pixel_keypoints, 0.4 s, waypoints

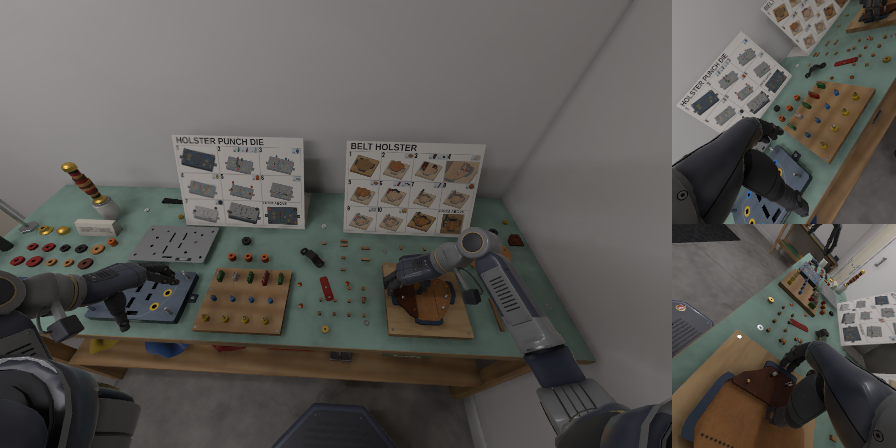R 188 181 681, 0 63 77, -100 -4 4, 62, tips 15 8 125, 24 86 125, 6 85 125, -10 42 64, -21 39 59. L -401 168 540, 0 67 75, -46 66 -59, 96, tips 15 12 123, 21 -106 124, 4 -106 125, -13 -107 122, -28 -104 102. Base. Head 3 48. Camera 667, 0 -67 -74

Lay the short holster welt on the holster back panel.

R582545447586586449557583449t500500500i500500500m500501500r500499501l500500500 L278571501289651500337582500 B500500500 E501500
